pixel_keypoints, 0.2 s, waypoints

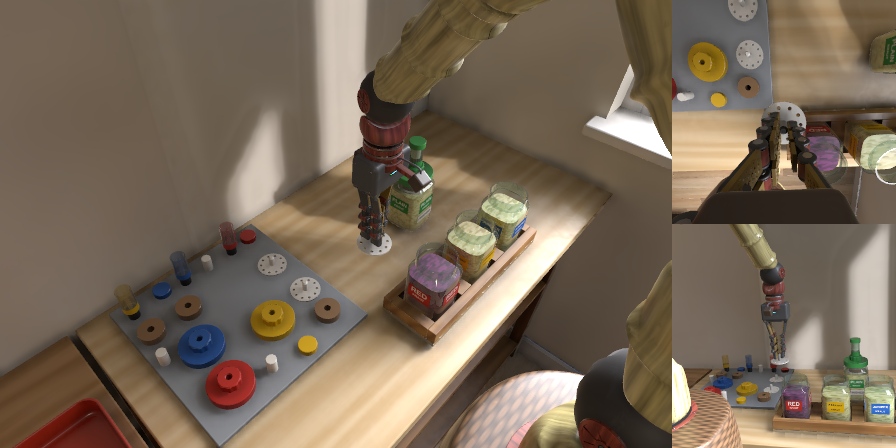R 73 12 899, -1 71 70, 70 -50 51, 9. Base. Camera 854, -1 -72 -70

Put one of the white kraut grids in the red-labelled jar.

R581432487571513490577504485
